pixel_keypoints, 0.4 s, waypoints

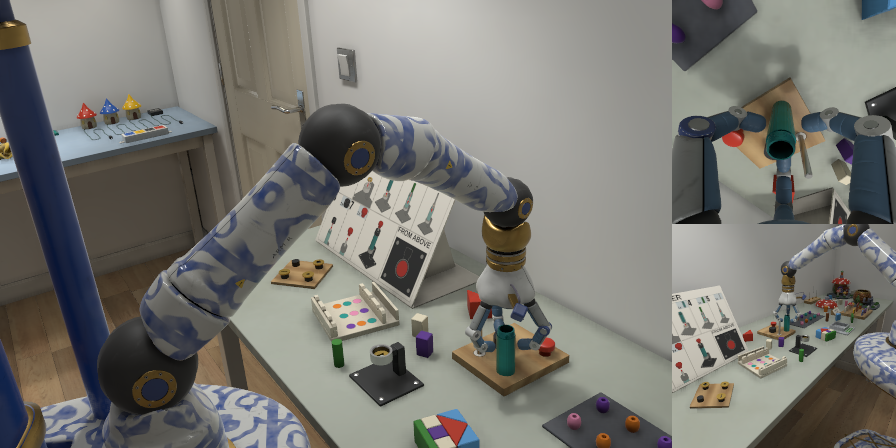R 276 197 1050, 9 91 40, -85 -14 50, 43, tips 0 -30 132, 25 15 133, -26 15 133. Base. Camera 1494, -9 -91 -40

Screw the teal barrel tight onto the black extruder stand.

R667581500682683503650671498t500504500i496498500m505498500 B500500500
